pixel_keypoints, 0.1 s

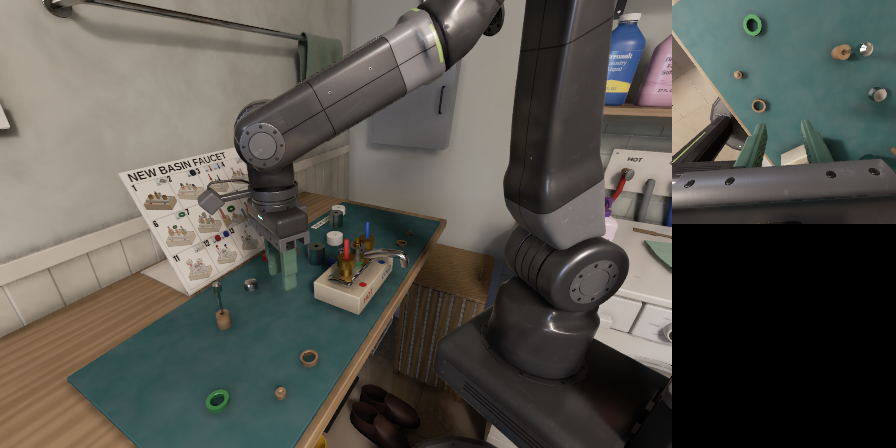R -87 80 497, 1 90 43, -58 -34 74, 41. Base. Camera 441, 0 -91 -42

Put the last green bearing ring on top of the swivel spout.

R414508441434626451413599445 B500500500
